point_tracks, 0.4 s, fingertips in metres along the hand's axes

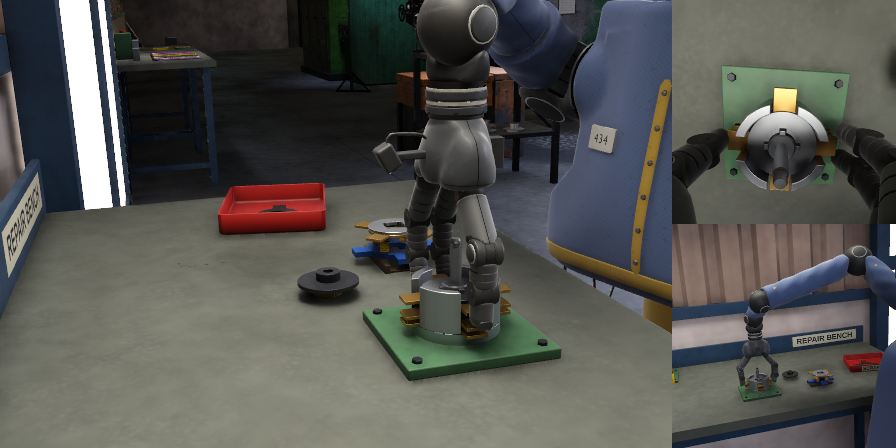R 124 63 826, 3 96 26, -24 -25 94, 110, tips 0 -69 177, 15 63 178, -15 64 178. Base. Camera 347, -4 -96 -27
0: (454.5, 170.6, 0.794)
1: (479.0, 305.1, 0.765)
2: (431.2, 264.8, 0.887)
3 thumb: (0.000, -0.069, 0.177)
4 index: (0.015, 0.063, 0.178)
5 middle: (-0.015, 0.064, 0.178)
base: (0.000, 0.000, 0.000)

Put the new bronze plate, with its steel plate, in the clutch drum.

0: (454.6, 178.2, 0.796)
1: (476.0, 310.1, 0.773)
2: (433.5, 273.4, 0.882)
3 thumb: (0.000, -0.067, 0.177)
4 index: (0.015, 0.061, 0.178)
5 middle: (-0.015, 0.062, 0.178)
